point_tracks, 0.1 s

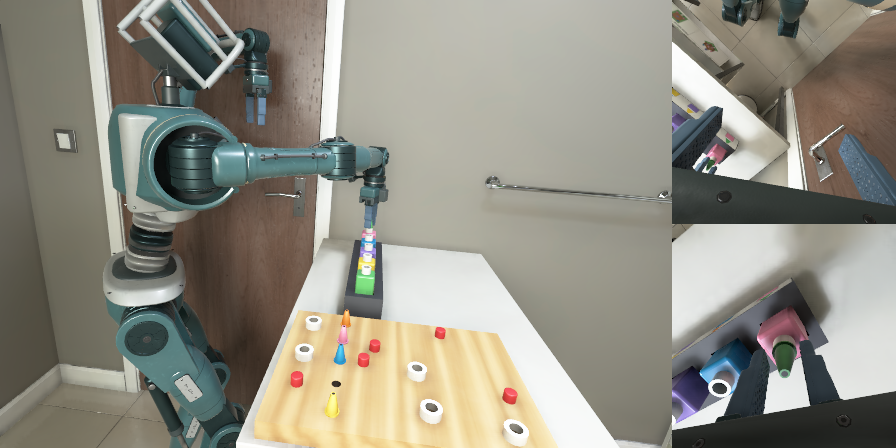R 108 -4 1200, -7 95 29, 42 -24 87, 30. L -236 -305 1105, -7 95 29, -45 -29 84, 110. Base. Camera 479, 7 -95 -29
0: (372.7, 184.8, 1.165)
1: (366.3, 223.8, 1.178)
2: (371.6, 220.0, 1.222)
10: (254.6, 74.9, 1.070)
11: (248.5, 117.5, 1.160)
12: (260.7, 120.0, 1.050)
base: (0.000, 0.000, 0.000)

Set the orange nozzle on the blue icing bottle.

0: (372.8, 181.6, 1.163)
1: (366.4, 220.8, 1.176)
2: (371.8, 217.1, 1.220)
10: (254.5, 74.9, 1.070)
11: (248.5, 117.5, 1.160)
12: (260.7, 120.0, 1.050)
